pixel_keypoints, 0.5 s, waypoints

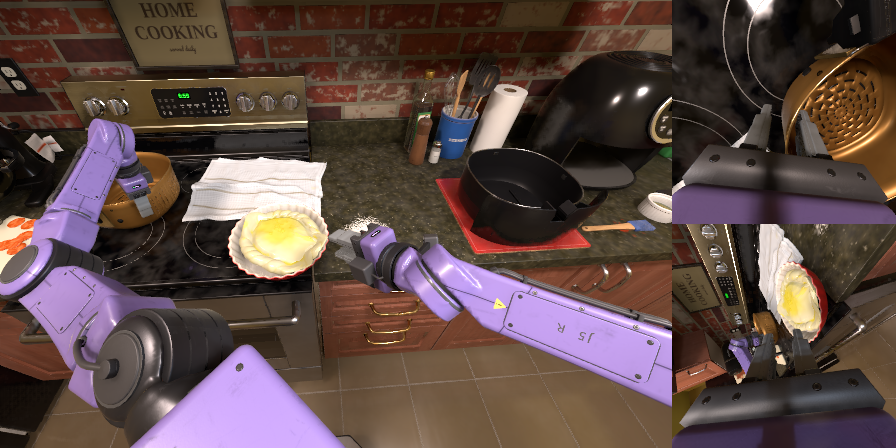R 10 38 504, -59 -16 79, 32 85 42, 26. L -536 -47 755, -18 68 72, -71 -59 38, 36. Camera 585, 0 -69 -72

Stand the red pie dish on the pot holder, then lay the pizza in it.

R552555500 L291421499305470490309477508
